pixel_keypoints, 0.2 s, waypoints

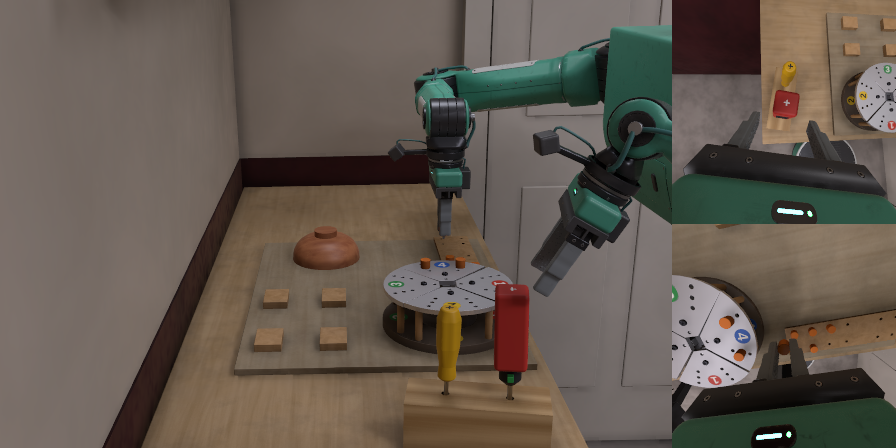R 204 5 1516, 2 95 33, 0 -33 95, 17. L 258 60 997, -46 81 37, 19 -32 93, 70. Base. Camera 635, -2 -95 -32

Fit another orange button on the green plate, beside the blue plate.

R593412464591511470590505460 L762452500704550502708592498 B500500500
